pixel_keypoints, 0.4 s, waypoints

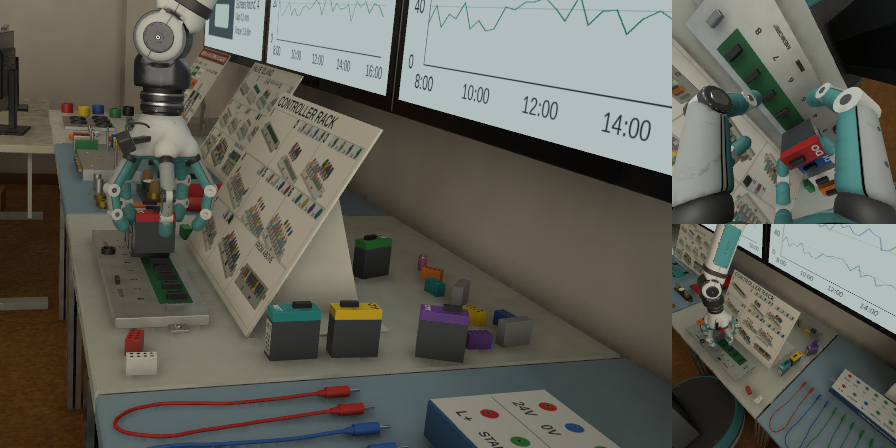R -251 -8 1145, -7 98 21, -35 -22 91, 93, tips 0 -53 146, 51 -17 146, 34 44 146, -34 44 147, -51 -16 147. Base. Camera 1160, 9 -97 -24

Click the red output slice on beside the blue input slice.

R326369505329505509319486497t500500500i500500500m470495494r530494494l500500500 B500500500
